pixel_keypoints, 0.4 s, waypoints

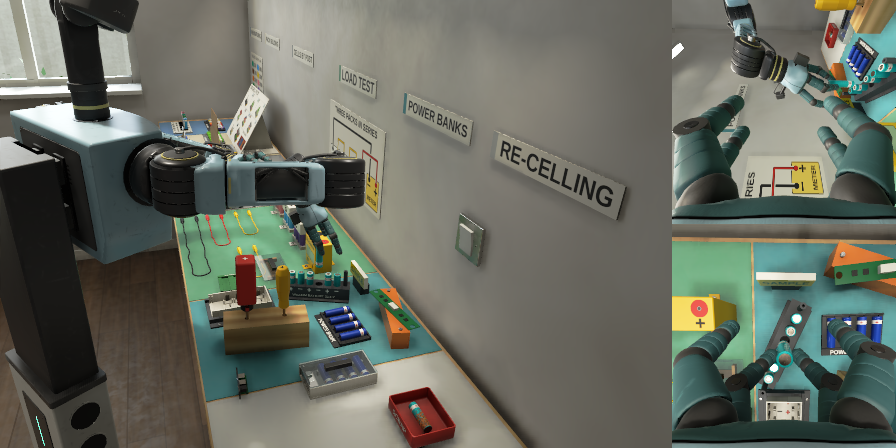R -29 51 1330, 33 79 51, 35 40 -85, 87, tips 19 -52 131, 19 52 131, -19 15 134, -19 -14 133. L -200 -124 1405, 67 33 -66, -3 91 42, 78, tips 19 47 131, 19 -47 131, -19 -47 131, -19 47 131. Base. Camera 762, 3 -91 -42

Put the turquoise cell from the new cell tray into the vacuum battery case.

R471487509480528510495557505t500500500i500500500m500487496r500512495 L402414499427458501426403498t500500500i500500500m500501500r500500500 B500500500
